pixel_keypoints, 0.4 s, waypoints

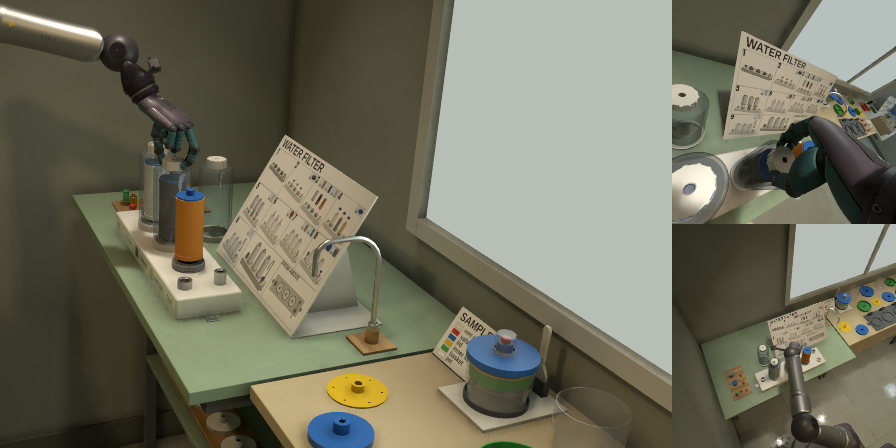R -331 -130 1722, -9 93 35, 96 17 -21, 33, tips 17 23 124, 24 70 125, 7 72 125, -10 43 56, -22 41 51. Base. Camera 744, 8 -93 -35

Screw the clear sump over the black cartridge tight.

R339317499329401498347406499t500499500i500501500m500501500r500500500l501500500 B500500500
